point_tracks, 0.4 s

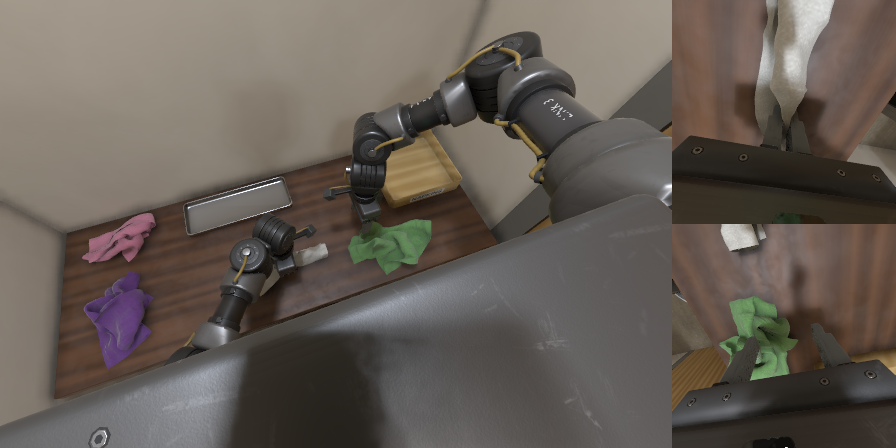R 67 -18 819, -1 46 89, -33 -84 43, 70. L -136 117 839, 0 46 89, 32 84 -43, 7. Base. Camera 820, 0 -46 -89
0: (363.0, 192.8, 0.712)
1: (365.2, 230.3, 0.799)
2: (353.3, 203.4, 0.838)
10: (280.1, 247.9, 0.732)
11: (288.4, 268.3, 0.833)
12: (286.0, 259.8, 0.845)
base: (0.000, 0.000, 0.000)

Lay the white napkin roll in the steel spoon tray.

0: (363.0, 192.9, 0.712)
1: (365.2, 230.3, 0.799)
2: (353.3, 203.4, 0.838)
10: (274.4, 240.2, 0.699)
11: (282.4, 261.8, 0.801)
12: (281.6, 253.6, 0.811)
